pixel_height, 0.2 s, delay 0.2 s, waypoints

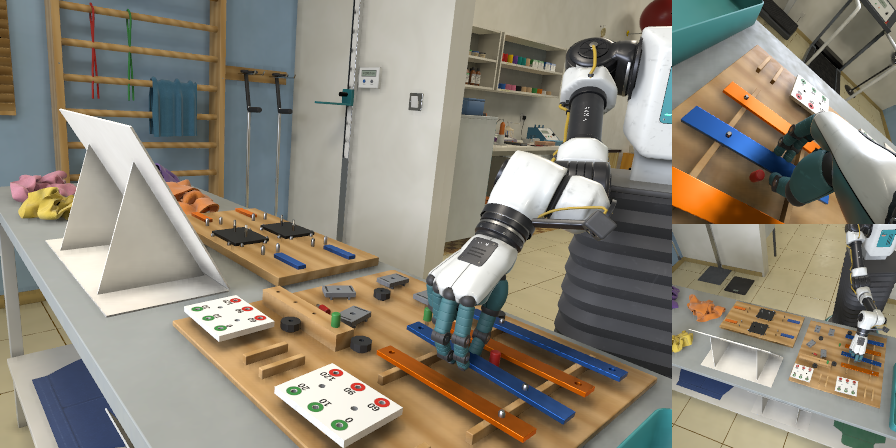R 176 279 534, 0 100 1, -77 0 -64, 19, tips 15 29 124, 23 63 125, 6 63 125, -10 40 59, -21 40 53. Base. Camera 315, 2 24 97, 100 -7 0

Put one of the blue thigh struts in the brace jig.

R470319078500500500486t502518494i498491497m499491496r500501498l500502498 B500500500
